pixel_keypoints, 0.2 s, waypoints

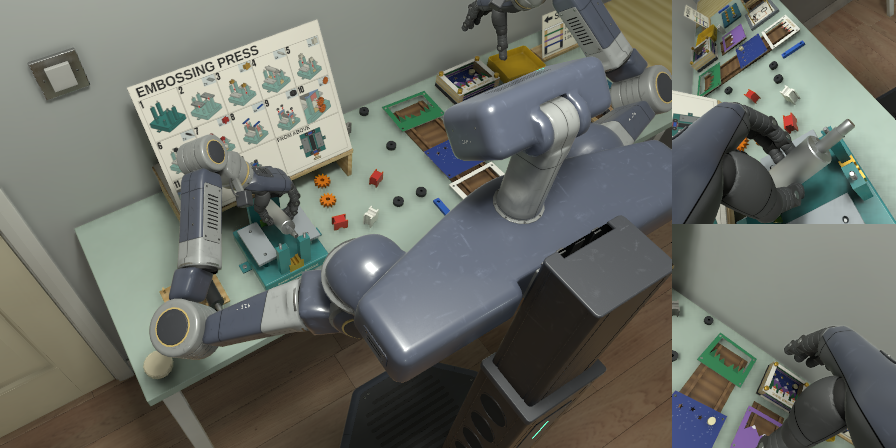R 317 -392 1262, 0 59 81, -52 -69 51, 96, tips 15 -12 123, 21 106 124, 4 106 125, -13 107 122, -28 104 102. L -116 -17 1219, 7 67 74, -86 42 -30, 25, tips 15 -26 124, 24 -66 125, 7 -66 126, -10 -42 56, -22 -41 51. Base. Camera 1124, 0 -59 -81

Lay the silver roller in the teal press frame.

R659149500665246500630203500 L435429508437496510450488506t503475492i498512496m499513495r500500500l501500501 B500500500
